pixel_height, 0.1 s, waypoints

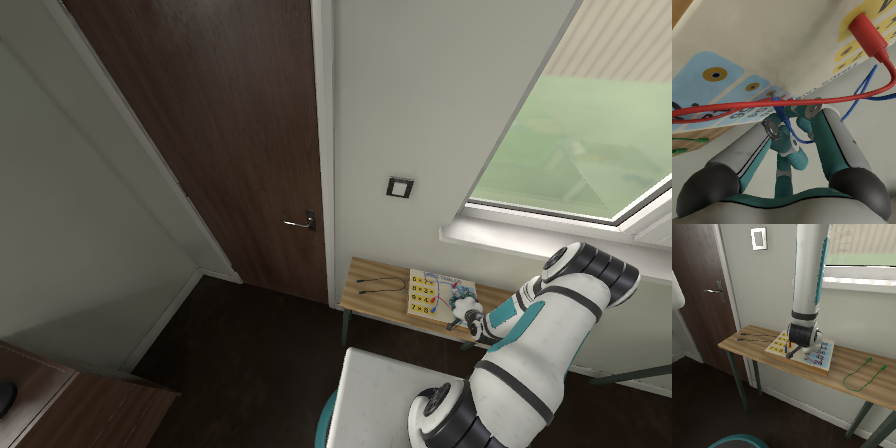R 533 943 416, 18 64 74, 15 -76 63, 35, tips 0 28 100, 12 -3 145, 15 20 147, -14 20 147, -11 -3 145. Base. Camera 1017, 0 74 67, 100 0 0

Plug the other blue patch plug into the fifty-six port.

R457298073500501501501t500500500i487503492m501500499r500500500l513503492 B500500500
